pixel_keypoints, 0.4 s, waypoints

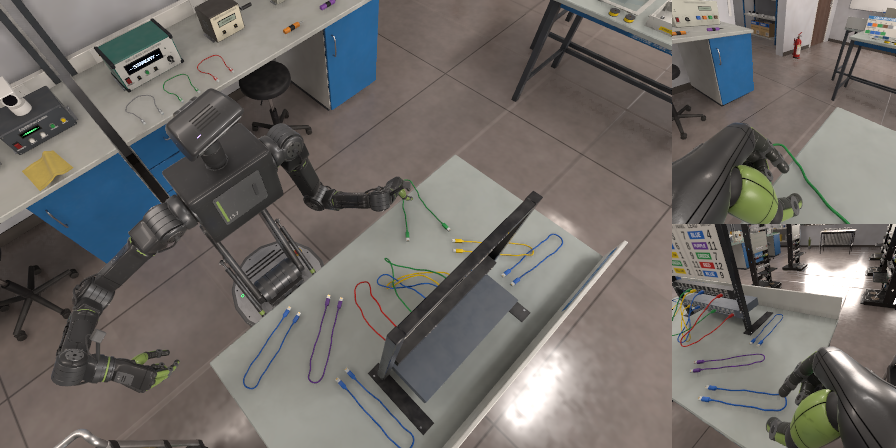R -448 363 1017, 43 -7 90, 79 52 -34, 14, tips 15 26 124, 15 67 125, 6 44 74, -10 40 66, -22 39 60. L 282 -119 1456, 69 30 66, 11 86 -50, 14, tips 15 -26 125, 15 -67 126, 6 -43 74, -10 -40 66, -22 -39 59. Base. Camera 1322, -6 -49 -87

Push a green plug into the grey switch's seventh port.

R294727500332694499338703501t500500500i499500500m500500499r500500500l500500500 L553430509569463498571457493t500500500i500500500m500500500r500500499l501500499 B500500500
